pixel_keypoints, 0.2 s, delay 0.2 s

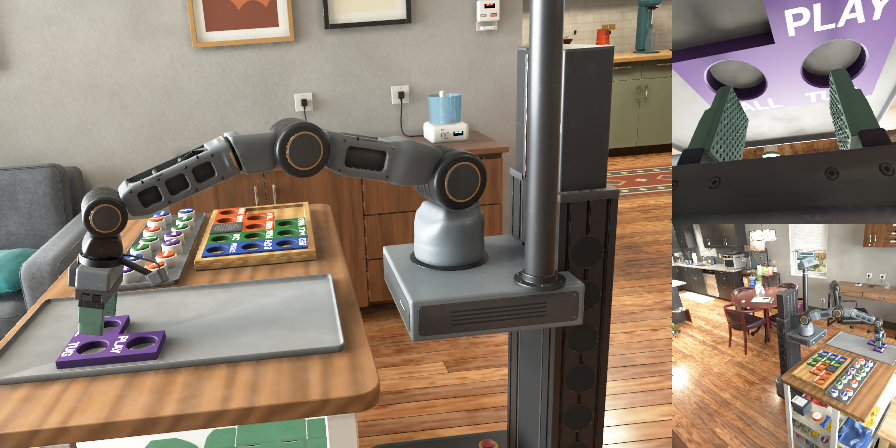R -405 159 1080, -16 95 27, 7 28 -96, 66. Base. Camera 1291, -7 -95 -29

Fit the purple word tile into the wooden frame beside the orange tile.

R270561507272642506258676507 B500500500
